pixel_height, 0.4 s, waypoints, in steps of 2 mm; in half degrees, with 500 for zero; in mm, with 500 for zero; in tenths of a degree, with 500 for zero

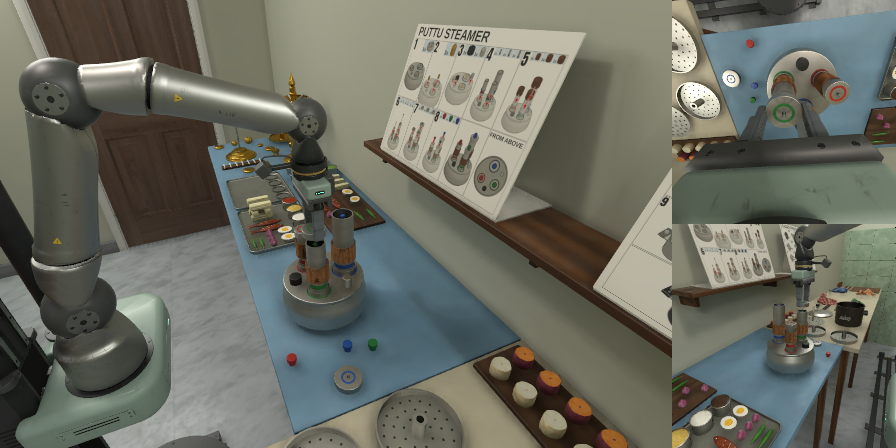R -61 399 638, 0 100 0, -36 0 93, 50. Base. Camera 1510, -2 52 85, 100 4 0

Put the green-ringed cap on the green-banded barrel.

R313232549500500500490 B500500500
